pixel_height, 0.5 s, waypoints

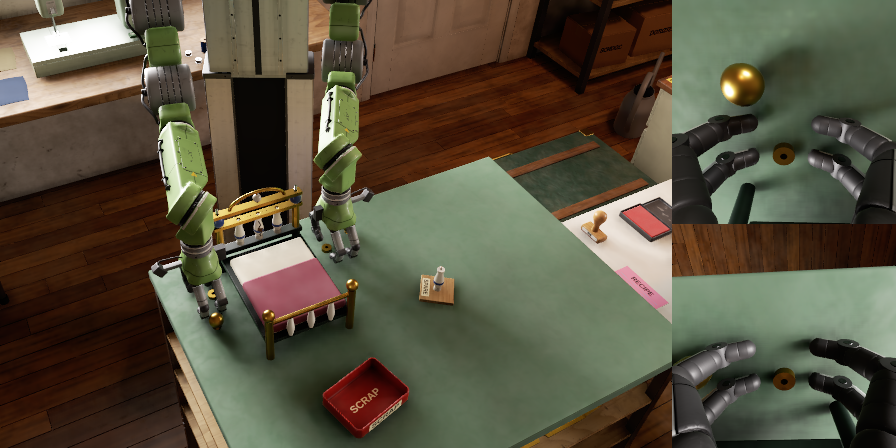R -230 1118 947, 0 100 0, -46 0 89, 46, tips 18 -32 131, 18 30 131, -18 31 131, -18 -31 131. L 33 1118 1105, 0 100 0, 47 0 -88, 46, tips 18 31 132, 18 -31 131, -18 -31 131, -18 32 131. Base. Camera 1117, 2 69 73, 100 -3 0

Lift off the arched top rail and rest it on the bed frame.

R198239155500500500503t500500500i500503500m500502500r500499501 L330193155500500500503t500502500i500498500m500498500r500502500 B500500500
